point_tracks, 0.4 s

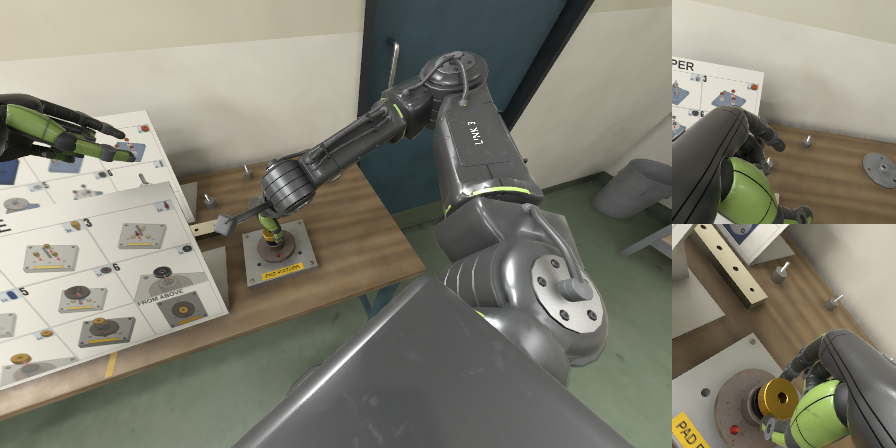R -151 18 528, 0 64 76, -66 -58 48, 20, tips 16 23 124, 15 72 125, 7 45 63, -10 42 56, -22 42 51. L -325 -120 334, 57 8 82, 63 60 -49, 40, tips 15 -9 124, 15 -85 125, 6 -43 74, -10 -40 66, -22 -39 59. Base. Head -39 51. Camera 1420, 0 -63 -78
0: (257.6, 192.6, 0.436)
1: (275.4, 235.8, 0.518)
2: (266.5, 225.7, 0.537)
3: (0.016, 0.023, 0.124)
4: (0.015, 0.072, 0.125)
5: (0.007, 0.045, 0.063)
6: (-0.010, 0.042, 0.056)
7: (-0.022, 0.042, 0.051)
10: (-39.5, 99.8, 0.235)
11: (120.0, 151.3, 0.319)
12: (113.8, 134.2, 0.348)
13: (0.015, -0.009, 0.124)
14: (0.015, -0.085, 0.125)
15: (0.006, -0.043, 0.074)
16: (-0.010, -0.040, 0.066)
17: (-0.022, -0.039, 0.059)
base: (0.000, 0.000, 0.000)
head: (-0.676, 0.887)

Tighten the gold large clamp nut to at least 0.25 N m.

0: (257.3, 193.0, 0.434)
1: (269.8, 234.8, 0.520)
2: (271.5, 226.4, 0.535)
3: (0.017, 0.035, 0.122)
4: (0.017, 0.056, 0.121)
5: (0.007, 0.044, 0.063)
7: (-0.021, 0.041, 0.052)
10: (-40.7, 100.2, 0.235)
11: (119.3, 151.6, 0.319)
12: (113.1, 134.4, 0.348)
13: (0.015, -0.010, 0.124)
15: (0.006, -0.044, 0.073)
17: (-0.021, -0.040, 0.059)
head: (-0.674, 0.886)
